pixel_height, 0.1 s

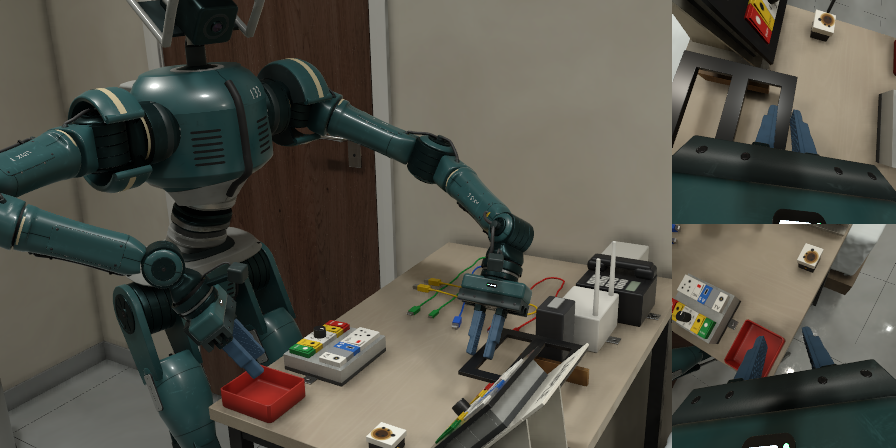R -159 565 1047, 57 82 5, 7 1 -100, 50. L 207 613 1131, -34 80 -50, -82 1 57, 20. Base. Camera 691, -2 32 95, 100 6 0

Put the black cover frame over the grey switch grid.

R254358126 L453340082500500500480 B500500500
